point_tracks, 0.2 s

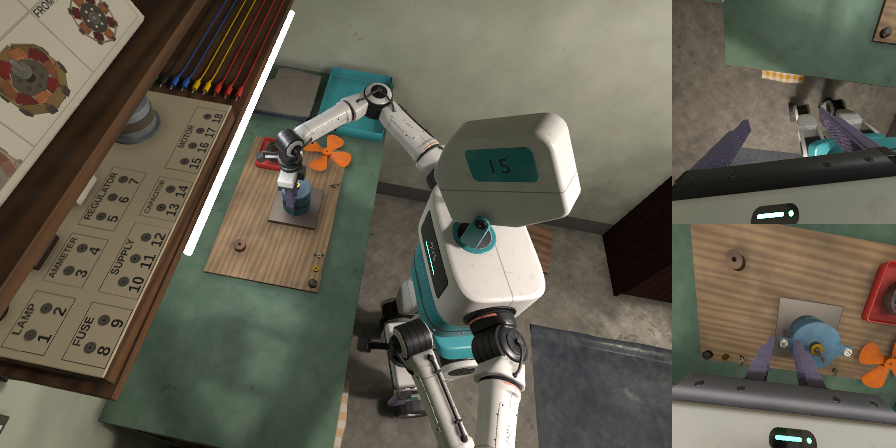R -144 -84 1365, -6 54 84, 18 -82 54, 36. L 127 353 1000, -6 54 84, -9 -84 53, 128. Base. Camera 2103, 6 -54 -84
0: (289.8, 174.0, 1.264)
1: (288.9, 204.2, 1.350)
2: (292.9, 190.8, 1.380)
10: (397.5, 357.0, 0.899)
11: (383.3, 339.8, 1.039)
12: (393.3, 403.5, 0.960)
base: (0.000, 0.000, 0.000)

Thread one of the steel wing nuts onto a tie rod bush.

0: (289.9, 167.8, 1.242)
1: (288.2, 198.7, 1.328)
2: (293.8, 185.5, 1.358)
10: (397.7, 357.0, 0.899)
11: (383.5, 339.8, 1.039)
12: (393.5, 403.5, 0.961)
